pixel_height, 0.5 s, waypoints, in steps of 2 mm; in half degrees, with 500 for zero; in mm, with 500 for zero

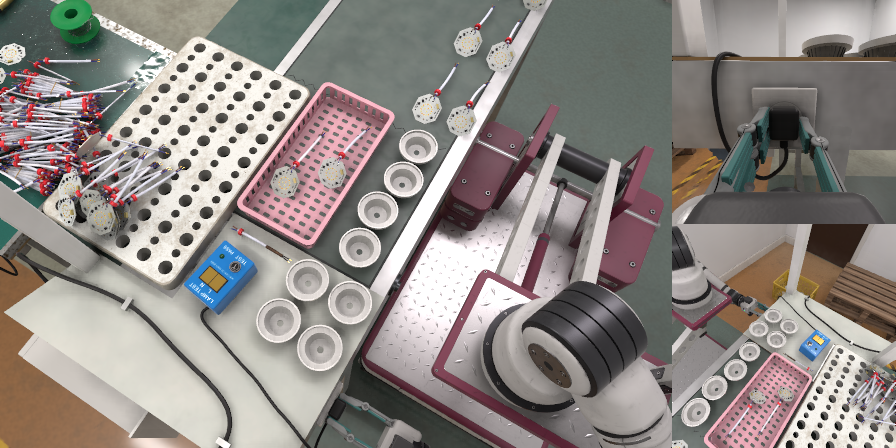R 5 1006 42, -86 -13 49, 50 0 87, 35. Camera 1660, 0 92 39, 100 0 0

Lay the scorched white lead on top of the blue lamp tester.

R342413327500500500517
